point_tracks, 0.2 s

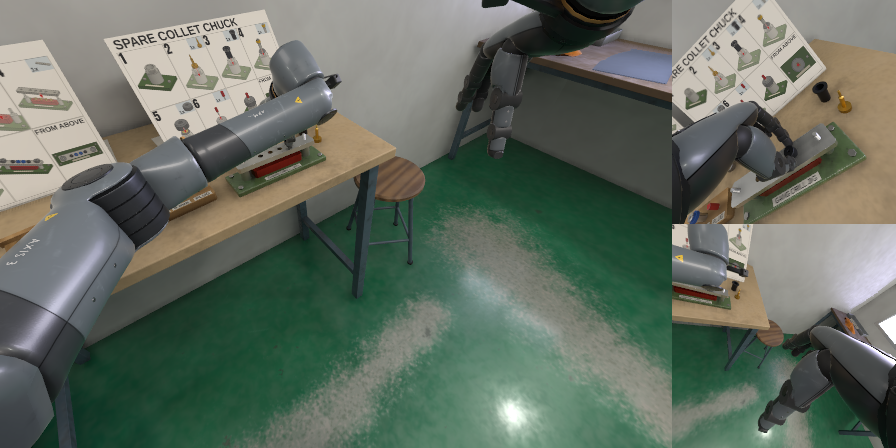R 190 -132 379, 0 69 73, 7 -72 69, 96, tips 17 -13 122, 29 106 123, 6 107 125, -18 107 121. L -123 -208 713, -1 66 75, 61 60 -52, 5, tips 17 -30 123, 25 -60 125, 6 -44 67, -13 -41 59. Base. Camera 454, 0 -69 -73
0: (525.4, 7.3, 0.292)
1: (495.5, 145.0, 0.339)
2: (470.4, 101.0, 0.419)
3: (0.017, -0.013, 0.122)
4: (0.029, 0.106, 0.123)
5: (0.006, 0.107, 0.125)
6: (-0.018, 0.107, 0.121)
10: (277.8, 87.9, 0.624)
11: (287.1, 140.0, 0.707)
12: (281.7, 135.4, 0.720)
13: (0.017, -0.030, 0.123)
14: (0.025, -0.060, 0.125)
15: (0.006, -0.044, 0.067)
16: (-0.013, -0.041, 0.059)
base: (0.000, 0.000, 0.000)

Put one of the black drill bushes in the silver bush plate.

0: (525.5, 7.1, 0.292)
1: (495.5, 145.0, 0.339)
2: (470.4, 100.9, 0.419)
10: (278.1, 88.2, 0.624)
11: (286.8, 139.8, 0.709)
12: (282.6, 136.1, 0.719)
13: (0.018, -0.033, 0.123)
14: (0.025, -0.057, 0.124)
